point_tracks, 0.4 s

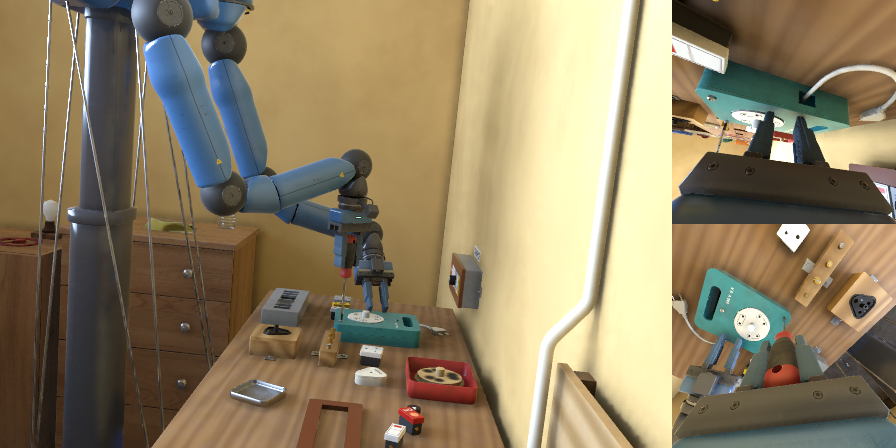R 25 86 1603, -9 98 15, -76 2 -64, 33. L 104 206 1735, 6 80 -60, 98 6 18, 29. Base. Camera 489, 9 -99 -14
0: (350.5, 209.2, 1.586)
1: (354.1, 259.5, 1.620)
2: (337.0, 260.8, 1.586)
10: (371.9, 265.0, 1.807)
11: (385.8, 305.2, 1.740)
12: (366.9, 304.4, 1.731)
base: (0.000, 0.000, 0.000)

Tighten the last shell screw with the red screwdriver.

0: (350.6, 210.8, 1.586)
1: (349.8, 261.8, 1.607)
2: (341.9, 261.7, 1.600)
10: (371.7, 265.7, 1.807)
11: (385.5, 306.0, 1.740)
12: (366.6, 305.3, 1.731)
